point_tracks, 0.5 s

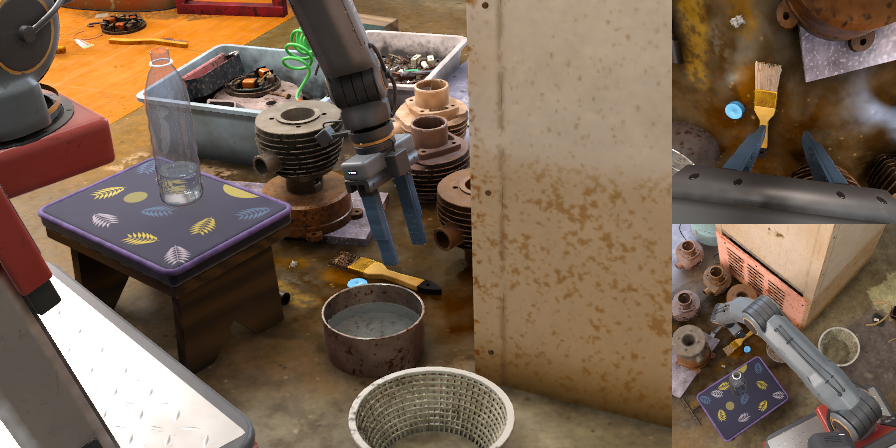R 107 36 1756, 28 91 30, 61 -41 68, 66. Camera 898, -8 -88 -47
0: (382.9, 174.8, 1.720)
1: (387.1, 257.5, 1.726)
2: (418.6, 234.4, 1.785)

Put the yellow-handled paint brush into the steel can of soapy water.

0: (359.2, 175.9, 1.716)
1: (359.1, 257.0, 1.733)
2: (388.4, 236.5, 1.785)
